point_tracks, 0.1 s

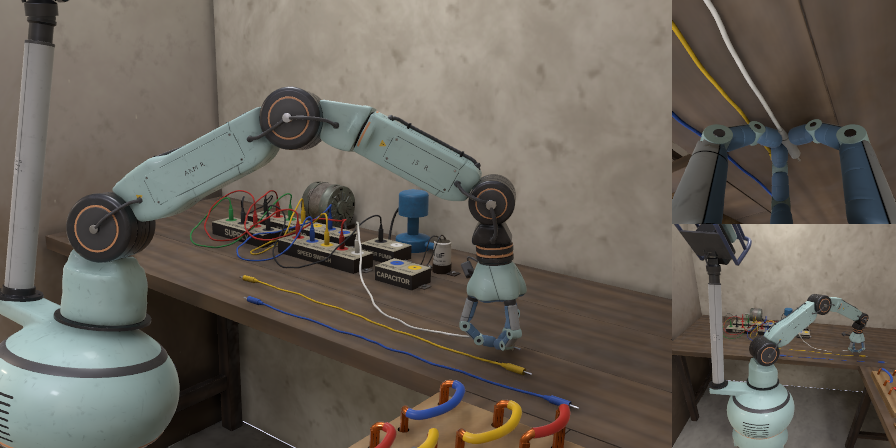R 271 205 1295, 8 98 21, 98 -5 -17, 7, tips 0 -11 130, 12 7 132, -9 0 130. Base. Camera 560, -1 -96 -26
0: (494.9, 277.1, 1.271)
1: (489.7, 346.5, 1.298)
2: (506.2, 346.1, 1.293)
3: (0.000, -0.011, 0.130)
4: (0.012, 0.007, 0.132)
5: (-0.009, 0.000, 0.130)
base: (0.000, 0.000, 0.000)

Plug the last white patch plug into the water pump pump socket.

0: (495.3, 271.8, 1.268)
1: (492.1, 341.4, 1.295)
2: (504.3, 341.1, 1.291)
3: (0.000, -0.006, 0.127)
4: (-0.001, -0.001, 0.124)
5: (0.002, -0.001, 0.123)
